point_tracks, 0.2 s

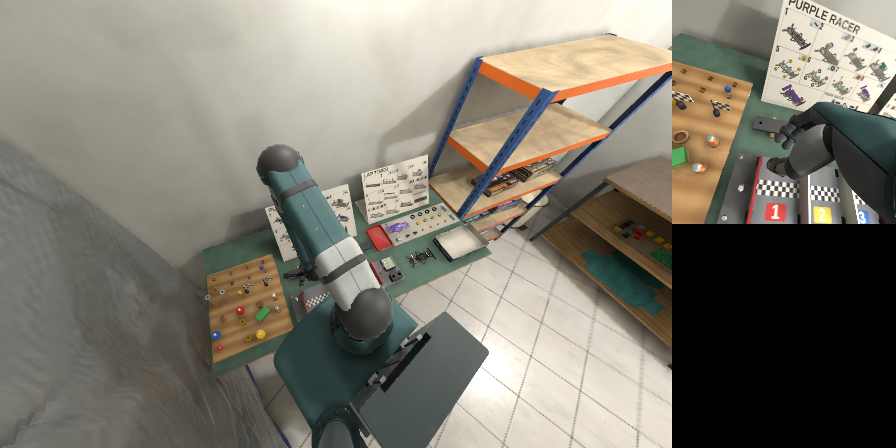R -142 230 925, -27 76 59, -5 -62 78, 25, tips 15 27 125, 24 67 125, 6 67 125. Base. Camera 1053, 0 -59 -81
0: (306.3, 259.2, 0.855)
1: (300.1, 283.1, 0.908)
2: (300.9, 274.3, 0.942)
3: (0.015, 0.027, 0.125)
4: (0.024, 0.067, 0.125)
5: (0.006, 0.067, 0.125)
base: (0.000, 0.000, 0.000)

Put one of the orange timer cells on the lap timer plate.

0: (297.8, 263.5, 0.847)
1: (295.4, 287.1, 0.904)
2: (294.2, 278.0, 0.936)
4: (0.024, 0.066, 0.125)
